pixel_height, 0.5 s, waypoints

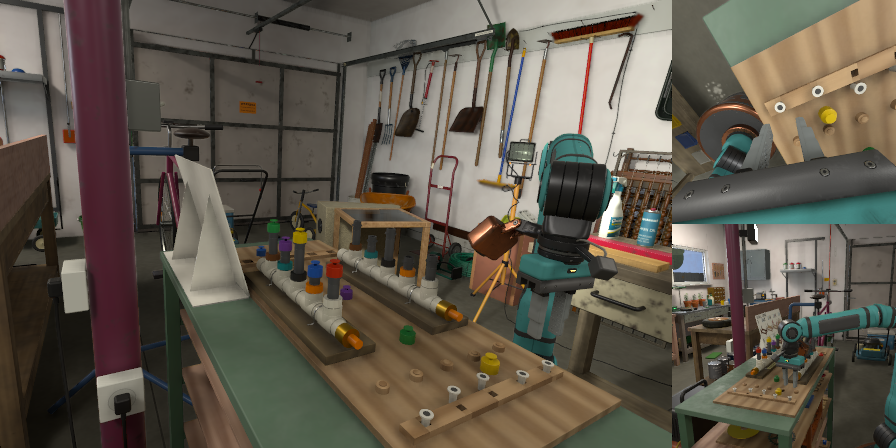R 354 284 586, -1 100 1, -94 0 -34, 34. Camera 376, 1 22 98, 100 -6 0

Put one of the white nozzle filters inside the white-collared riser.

R552341074499500499500
